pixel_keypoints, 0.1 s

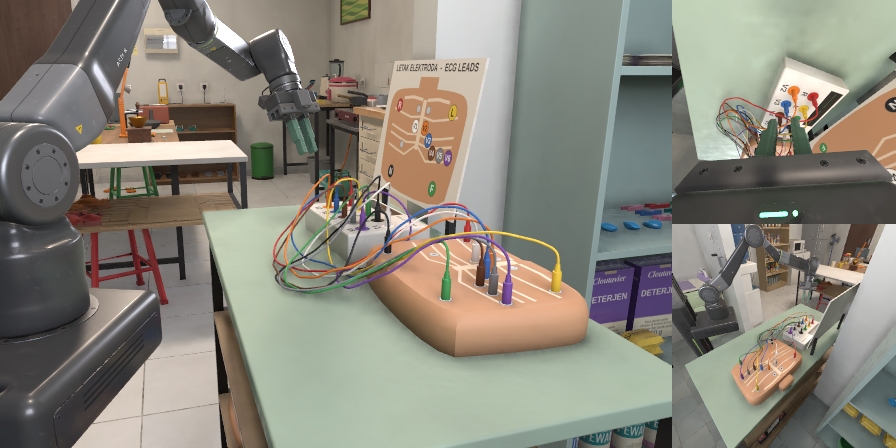R -62 -161 1195, 33 94 -6, 68 -19 71, 19. Camera 342, 0 -96 -26

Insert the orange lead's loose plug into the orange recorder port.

R440275453449361458463359459
